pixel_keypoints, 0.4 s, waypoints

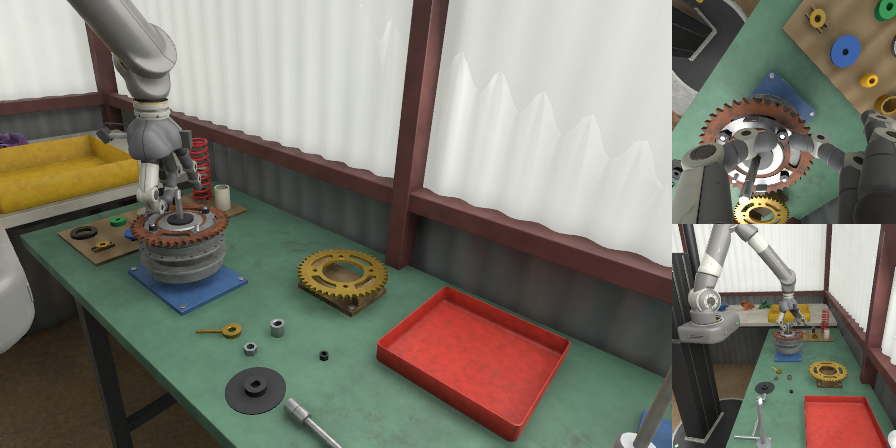R -337 -36 865, -5 90 44, 2 -44 90, 13, tips 0 -20 158, 30 106 171, 0 16 160, -30 112 167. Base. Camera 1243, 5 -90 -44

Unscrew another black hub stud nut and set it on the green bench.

R321383499320474504339468495t500499500i500517487m500500500r500512490 B500500500
